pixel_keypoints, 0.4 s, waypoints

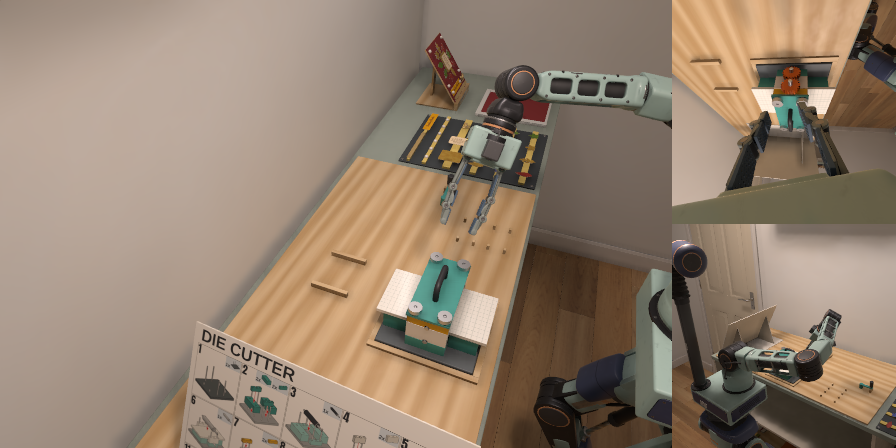R 254 -10 966, -33 92 18, 93 35 -9, 49. Base. Camera 1657, -4 -76 -65

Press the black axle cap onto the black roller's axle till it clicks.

R654370423612449433638465444 B500500500
